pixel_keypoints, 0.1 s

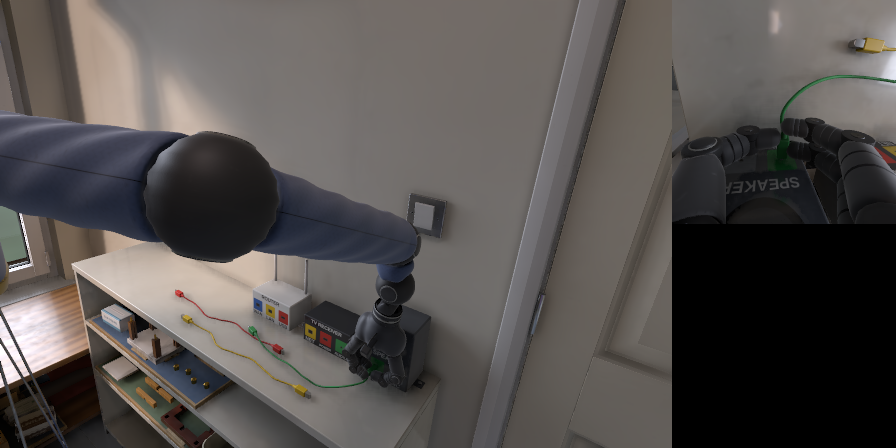R 76 346 881, -15 86 49, -81 -39 44, 3, tips 0 -16 159, 15 6 159, -15 14 160. Camera 652, 6 -94 -34

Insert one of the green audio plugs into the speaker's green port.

R545664506536723507531717504t500524482i500481487m500479487
